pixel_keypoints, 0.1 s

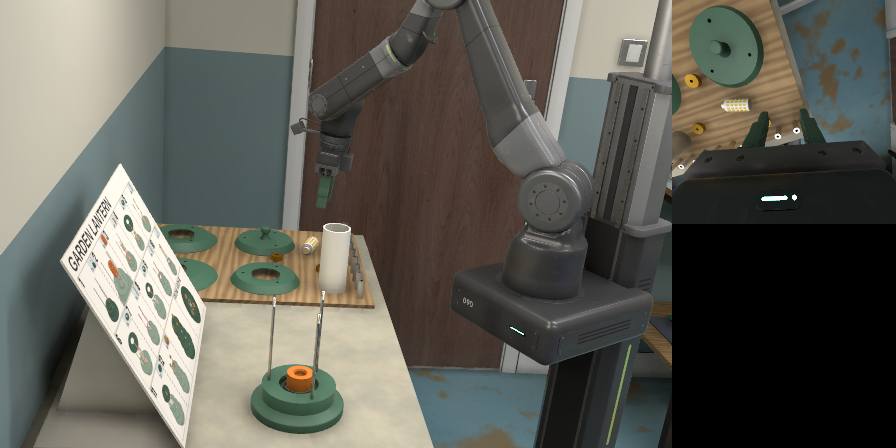R -27 -56 1808, -18 92 34, 18 -31 93, 44. Base. Camera 1478, 9 -94 -34

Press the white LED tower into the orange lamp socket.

R499383493486466493485454490 B500500500
